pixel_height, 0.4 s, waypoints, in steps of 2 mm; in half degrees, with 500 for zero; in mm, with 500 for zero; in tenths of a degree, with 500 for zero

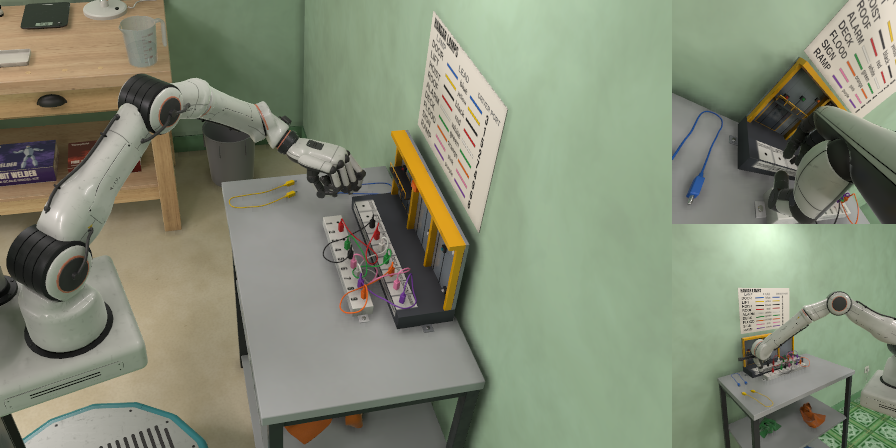R 67 1157 1457, 36 91 -19, 90 -39 -19, 11, tips 24 44 154, 25 90 157, 9 62 105, -14 58 93, -31 56 85. Base. Camera 2033, 3 65 76, 100 -4 0

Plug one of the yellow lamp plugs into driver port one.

R316191429545532500501t500500500i500499500m500500500r500500500l500500500 B500500500
